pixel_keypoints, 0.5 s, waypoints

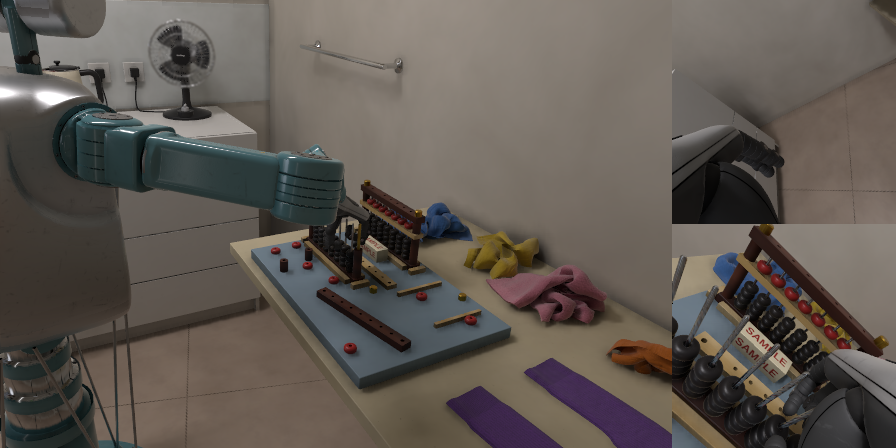R 23 55 1132, -9 92 38, 88 -11 47, 14, tips 18 27 106, 18 66 108, 6 44 63. L -663 -38 1412, -12 95 29, -60 17 -79, 96, tips 15 12 123, 21 -106 124, 4 -106 125. Base. Camera 1385, 4 -91 -40

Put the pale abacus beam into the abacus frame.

R529405454514490456529486463t499495501i499506500m500499510 L251411500 B500500500
